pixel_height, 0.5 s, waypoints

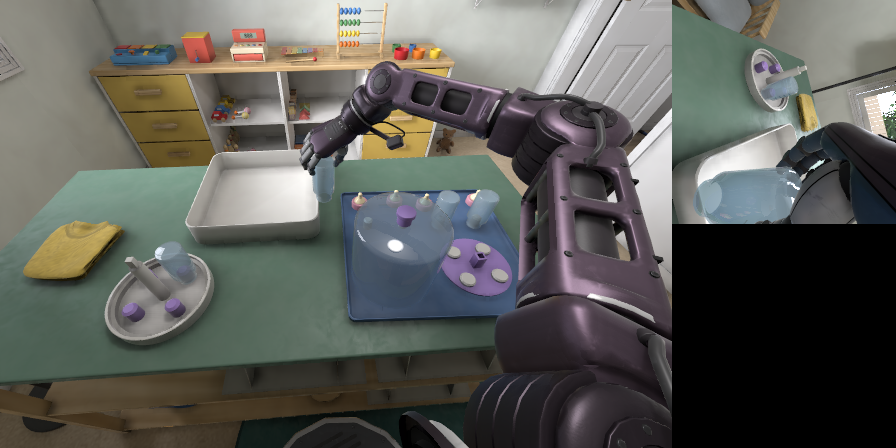R -26 337 482, -18 91 38, -90 0 -44, 43, tips 13 11 105, 18 67 105, 3 68 105, -10 64 102, -23 63 91. Base. Head -24 47. Camera 548, 0 73 68, 100 0 0

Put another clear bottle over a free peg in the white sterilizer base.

R262158248500500501485t500518497i499490499m500494499r500497499l500500500 B500500500 E504500
